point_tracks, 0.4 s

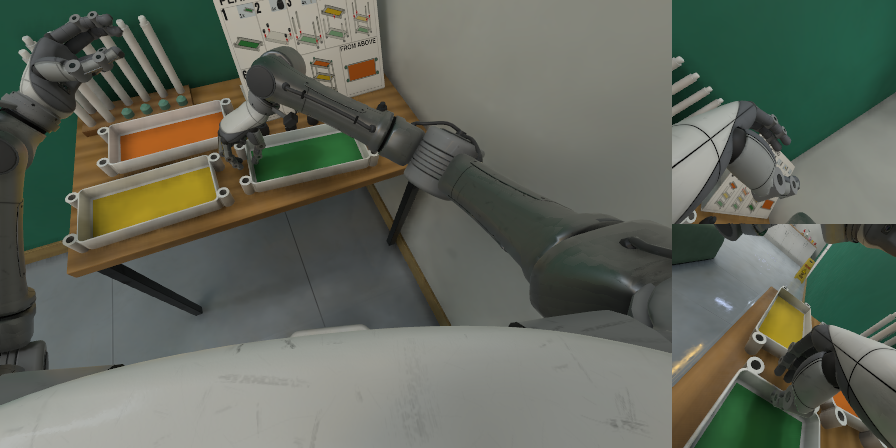R -216 -153 688, -8 50 86, -96 21 -20, 20, tips 16 33 134, 26 69 135, 6 68 135, -11 43 72. L -355 -289 446, 92 -39 2, 37 86 -35, 46, tips 14 -20 134, 25 -82 135, 6 -82 135, -11 -43 71. Base. Head -6 61. Camera 589, 0 -48 -88
0: (234.4, 119.4, 0.584)
1: (254.2, 158.4, 0.692)
2: (237.5, 161.0, 0.684)
3: (0.016, 0.033, 0.134)
4: (0.026, 0.069, 0.135)
5: (0.006, 0.068, 0.135)
6: (-0.011, 0.043, 0.072)
10: (36.5, 67.6, 0.443)
11: (110.7, 52.4, 0.434)
12: (106.7, 25.6, 0.457)
13: (0.014, -0.020, 0.134)
14: (0.025, -0.082, 0.135)
15: (0.006, -0.082, 0.135)
16: (-0.011, -0.043, 0.071)
base: (0.000, 0.000, 0.000)
head: (-0.099, 1.070)

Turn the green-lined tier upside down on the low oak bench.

0: (238.1, 128.3, 0.605)
1: (254.3, 165.2, 0.712)
2: (242.9, 167.0, 0.706)
3: (0.016, 0.038, 0.134)
4: (0.026, 0.062, 0.135)
5: (0.006, 0.060, 0.135)
6: (-0.010, 0.043, 0.071)
10: (36.6, 67.7, 0.444)
11: (110.7, 52.5, 0.434)
12: (106.7, 25.7, 0.457)
14: (0.026, -0.082, 0.135)
16: (-0.010, -0.043, 0.072)
